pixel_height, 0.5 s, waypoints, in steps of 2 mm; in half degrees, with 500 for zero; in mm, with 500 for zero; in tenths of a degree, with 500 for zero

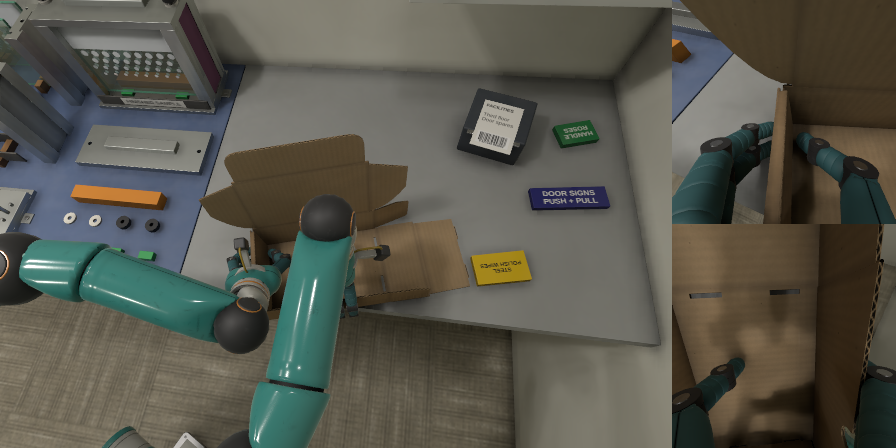R -47 704 208, 1 100 -6, 13 -7 -99, 85, tips 0 -52 145, 12 50 147, -12 50 147. L -202 695 262, -13 71 69, 99 4 15, 20, tips 0 22 145, 12 -15 146, -12 -14 146. Base. Camera 1505, -8 90 42, 100 8 0

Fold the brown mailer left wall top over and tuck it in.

R342287395495500500492t500506500i500496500m500496500 L261254406497501495496t500495500i500502500m500496500 B500500500
